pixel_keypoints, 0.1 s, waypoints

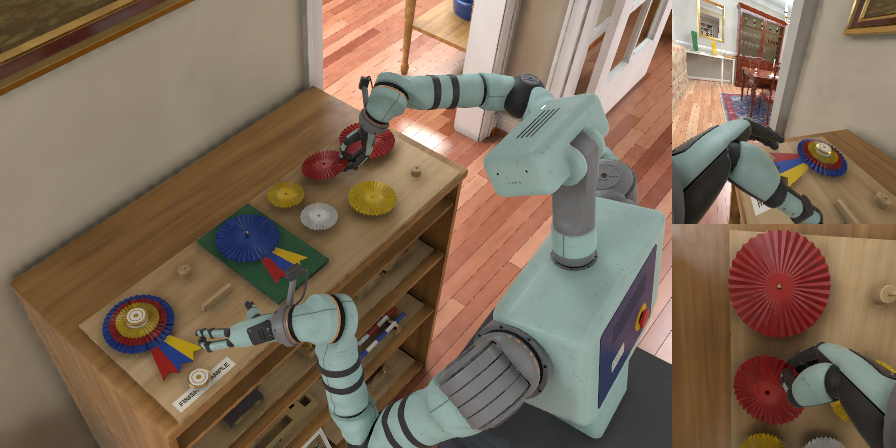R -2 -152 1522, -89 36 29, 46 58 67, 0, tips 19 57 90, 18 68 105, 3 67 106. L -185 162 1166, -56 -11 83, 76 -47 45, 81, tips 13 9 104, 18 -88 105, 4 -88 105. Base. Camera 1073, 1 -68 -73

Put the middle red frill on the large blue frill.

R546358486494385486498394486t501507494i500496500m500499499 L424667500414619500366666499t500500501i500500500m500500500 B501500500
